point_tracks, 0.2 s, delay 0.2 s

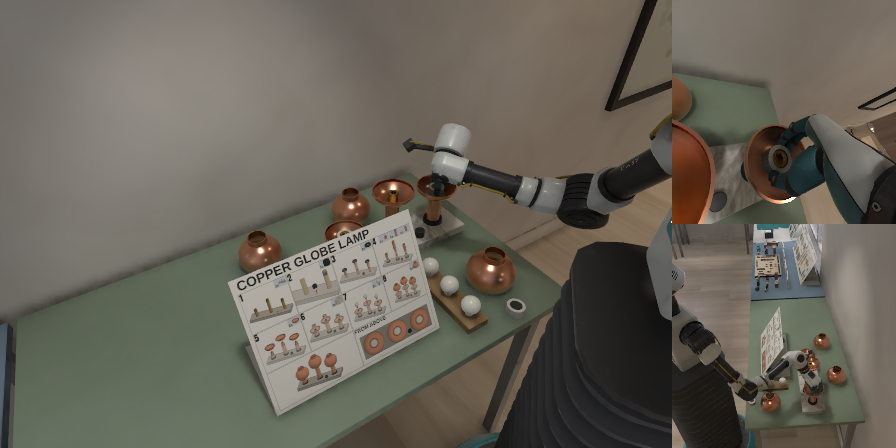R 287 -108 1213, 3 78 63, 19 -62 76, 35, tips 16 20 124, 24 70 125, 6 69 125, -10 42 56, -22 42 51. Base. Camera 857, -5 -77 -64
0: (441.5, 147.1, 1.137)
1: (436.1, 190.2, 1.192)
2: (436.3, 179.5, 1.234)
3: (0.016, 0.020, 0.124)
4: (0.024, 0.070, 0.125)
5: (0.006, 0.069, 0.125)
6: (-0.010, 0.042, 0.056)
7: (-0.022, 0.042, 0.051)
base: (0.000, 0.000, 0.000)

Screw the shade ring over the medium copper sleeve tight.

0: (440.4, 147.5, 1.136)
1: (430.4, 187.2, 1.205)
2: (441.4, 182.7, 1.220)
3: (0.018, 0.040, 0.119)
4: (0.022, 0.060, 0.123)
5: (0.005, 0.061, 0.122)
7: (-0.021, 0.042, 0.051)
